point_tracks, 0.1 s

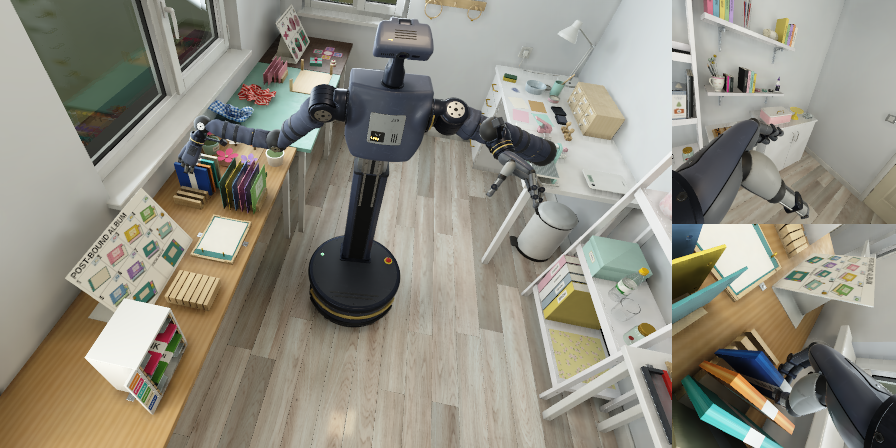R -643 -248 1660, -43 35 84, -24 85 -47, 10, tips 15 35 124, 24 61 125, 6 59 125, -10 40 63, -21 40 57. L 485 -73 1025, -32 94 -11, -87 -25 41, 96, tips 15 12 123, 21 -106 124, 4 -106 125, -13 -107 122, -28 -104 102. Base. Camera 1263, 8 -67 -74
0: (193.1, 153.6, 1.560)
1: (191.5, 164.5, 1.667)
2: (188.7, 169.7, 1.653)
3: (0.015, 0.035, 0.124)
4: (0.024, 0.061, 0.125)
5: (0.006, 0.059, 0.125)
6: (-0.010, 0.040, 0.063)
7: (-0.021, 0.040, 0.057)
10: (523.7, 156.2, 1.038)
11: (489.8, 191.8, 1.049)
12: (535.1, 201.3, 1.001)
13: (0.015, 0.012, 0.123)
14: (0.021, -0.106, 0.124)
15: (0.004, -0.106, 0.125)
16: (-0.013, -0.107, 0.122)
17: (-0.028, -0.104, 0.102)
base: (0.000, 0.000, 0.000)

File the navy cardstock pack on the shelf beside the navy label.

0: (191.7, 147.8, 1.540)
1: (189.7, 160.1, 1.645)
2: (187.8, 163.6, 1.635)
3: (0.017, 0.053, 0.118)
4: (0.022, 0.049, 0.122)
5: (0.006, 0.050, 0.121)
6: (-0.010, 0.040, 0.060)
7: (-0.021, 0.040, 0.055)
10: (524.1, 156.3, 1.038)
11: (490.2, 191.9, 1.049)
12: (535.5, 201.4, 1.001)
